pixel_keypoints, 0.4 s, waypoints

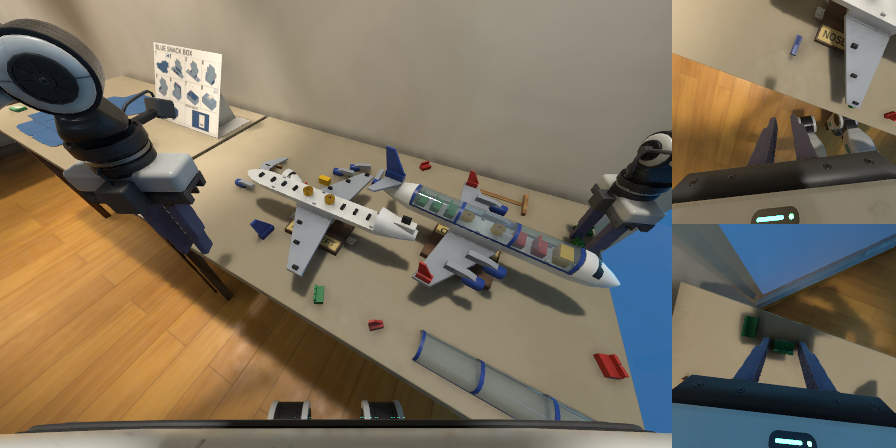R 622 50 566, 16 69 70, -32 71 -63, 53. L -246 36 389, 0 66 75, 100 1 -1, 25. Base. Head 0 49. Camera 476, 0 -66 -75

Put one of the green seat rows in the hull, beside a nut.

R778477498740517486747539513 L316450499371530500346529500 B500500500 E500500
